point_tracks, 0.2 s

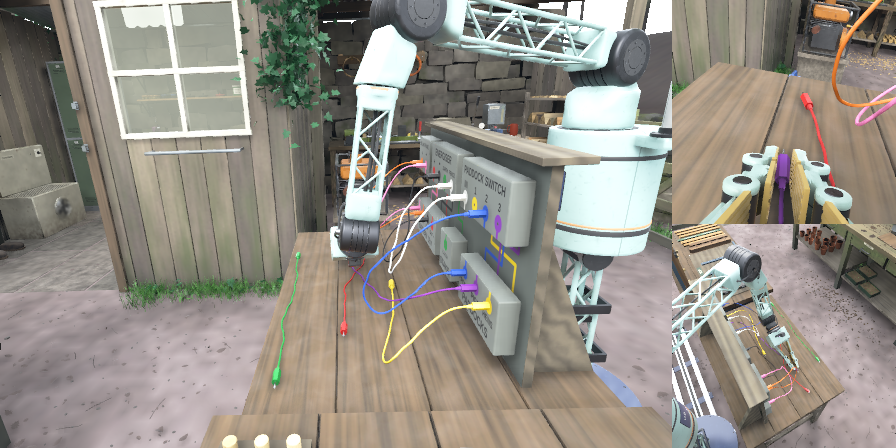R 37 90 1210, -5 20 98, 100 -6 6, 13. Camera 494, -4 -95 -32
0: (349.9, 246.2, 1.092)
1: (341.4, 251.9, 1.209)
2: (351.9, 251.2, 1.211)

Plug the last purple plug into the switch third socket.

0: (348.9, 238.4, 1.079)
1: (342.6, 247.2, 1.194)
2: (349.1, 246.8, 1.195)
